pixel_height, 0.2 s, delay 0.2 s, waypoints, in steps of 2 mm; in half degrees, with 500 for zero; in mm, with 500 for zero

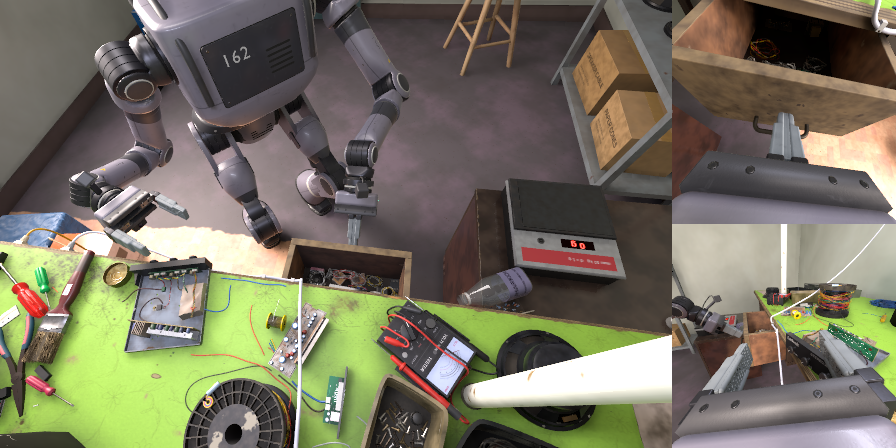R -385 538 313, 88 7 -46, -44 -19 -88, 94. L -9 685 341, -12 62 -77, -99 0 16, 0. Camera 1361, -6 86 50, 100 7 0

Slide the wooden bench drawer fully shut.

L348267339500501500500
